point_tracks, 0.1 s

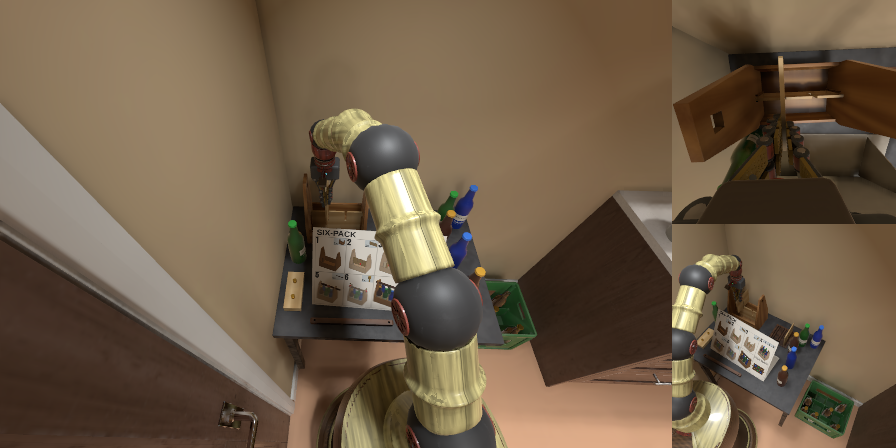R -35 -88 1045, 0 60 80, 100 2 -2, 5. Base. Camera 1764, 0 -60 -80
0: (324.5, 174.2, 0.949)
1: (322.0, 198.6, 1.045)
2: (328.8, 198.7, 1.045)
base: (0.000, 0.000, 0.000)

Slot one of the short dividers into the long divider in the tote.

0: (324.8, 175.0, 0.952)
1: (322.9, 199.3, 1.048)
2: (328.4, 199.4, 1.048)
